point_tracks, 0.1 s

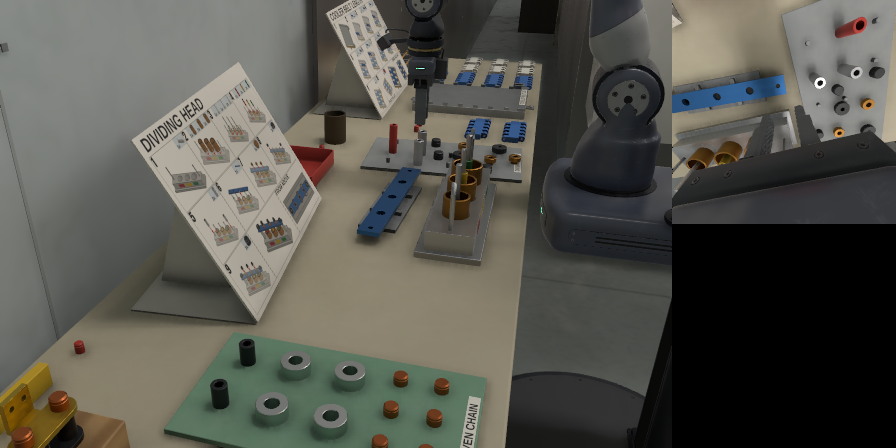R 170 -216 1319, 1 89 45, 23 -44 87, 31. Base. Camera 551, -1 -89 -46
0: (423.4, 53.4, 1.265)
1: (418.9, 118.1, 1.297)
2: (422.0, 110.4, 1.341)
base: (0.000, 0.000, 0.000)

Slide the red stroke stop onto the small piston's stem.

0: (413.3, 52.9, 1.313)
1: (408.2, 115.2, 1.345)
2: (413.5, 107.9, 1.389)
